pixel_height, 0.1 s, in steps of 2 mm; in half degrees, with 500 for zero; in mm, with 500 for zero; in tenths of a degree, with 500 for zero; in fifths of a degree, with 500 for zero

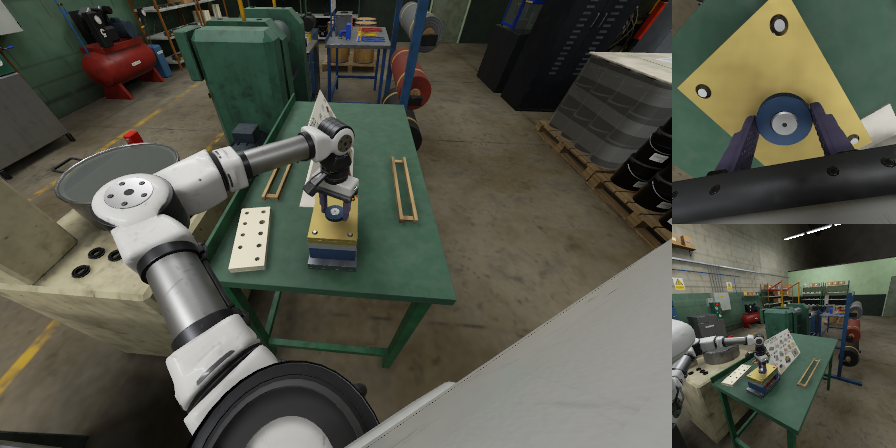R -3 470 487, -1 100 0, -88 -1 47, 57. Base. Head -26 47. Camera 605, 0 73 68, 100 0 0

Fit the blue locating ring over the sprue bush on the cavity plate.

R334212066500500500513 B500500500
